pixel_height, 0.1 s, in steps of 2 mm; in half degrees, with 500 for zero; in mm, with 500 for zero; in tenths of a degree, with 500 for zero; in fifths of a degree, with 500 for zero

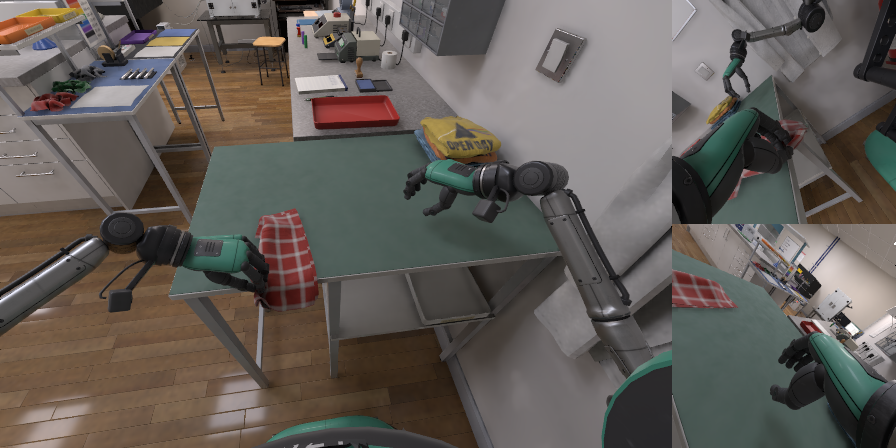R 182 397 427, -23 94 24, -65 -33 69, 36, tips 15 21 124, 21 72 125, 4 72 125, -13 73 121, -28 75 109. L -153 462 260, 31 95 2, -94 31 -10, 0, tips 18 -45 122, 23 -58 126, 4 -54 124, -13 -51 122, -28 -53 109. Base. Head -8 45. Camera 1384, 0 74 67, 100 -1 0

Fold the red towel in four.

R418201493500500500499t500500500i500500500m500500500r500500500l500500500 L253285461500500500500t500480491i498517493m500505498r500500500l500500500 B500500500
